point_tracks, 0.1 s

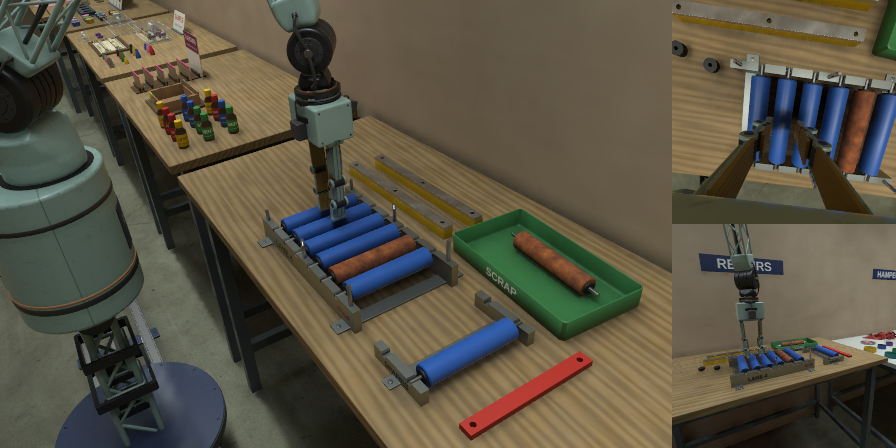R -10 -43 1222, 10 84 53, 49 43 -76, 44. Base. Camera 715, -10 -84 -54
0: (324.2, 152.5, 1.158)
1: (323.3, 197.2, 1.246)
2: (337.7, 209.1, 1.197)
base: (0.000, 0.000, 0.000)

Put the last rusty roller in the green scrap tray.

0: (333.1, 153.9, 1.123)
1: (331.2, 199.7, 1.212)
2: (346.3, 212.1, 1.164)
